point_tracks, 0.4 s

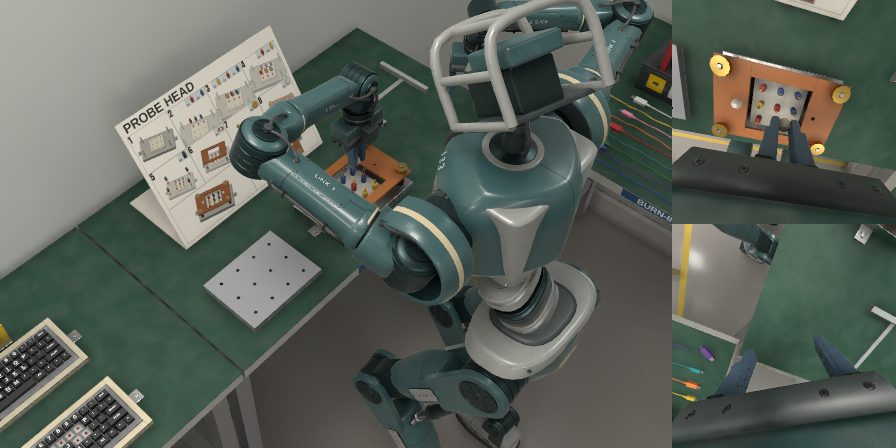R 304 -298 1803, 1 62 78, -100 -6 6, 80. L 44 -140 1694, 1 63 78, 68 -58 46, 14. Base. Camera 1357, -1 -62 -78
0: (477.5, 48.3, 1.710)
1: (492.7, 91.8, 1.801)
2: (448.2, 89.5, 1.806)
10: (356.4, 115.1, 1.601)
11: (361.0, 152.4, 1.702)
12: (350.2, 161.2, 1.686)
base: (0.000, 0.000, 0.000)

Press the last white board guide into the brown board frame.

0: (477.5, 48.1, 1.709)
1: (492.7, 91.7, 1.801)
2: (448.1, 89.4, 1.806)
10: (375.7, 109.9, 1.640)
11: (377.1, 148.3, 1.738)
12: (370.9, 153.3, 1.728)
